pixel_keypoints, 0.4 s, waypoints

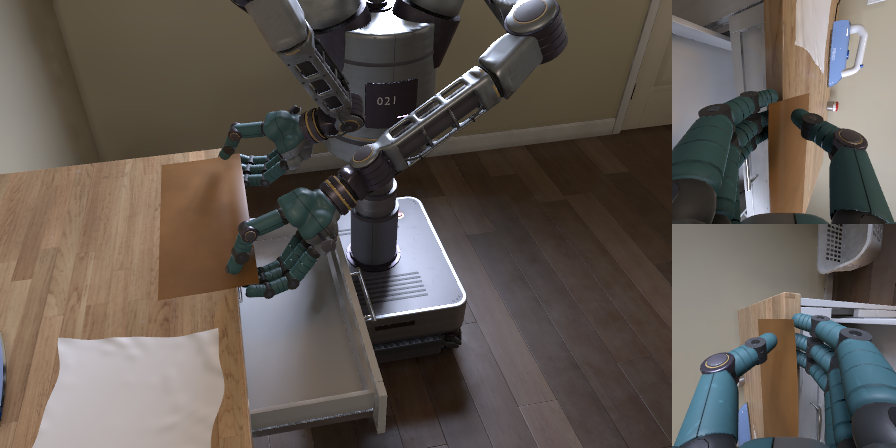R -270 -171 1652, -86 28 43, 50 61 61, 21, tips 0 -27 231, 37 25 234, 0 22 234, -37 25 234. L -191 100 1318, -77 64 1, -50 -61 -62, 21, tips 0 27 232, 37 -22 234, 0 -22 235, -37 -37 235. Camera 1831, -2 -77 -63

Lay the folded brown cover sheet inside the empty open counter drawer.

R436383497396398503403408498t500506500i500494500m500492500r500494500 L454513505408563504415574498t500492500i500508500m500508500r500500499
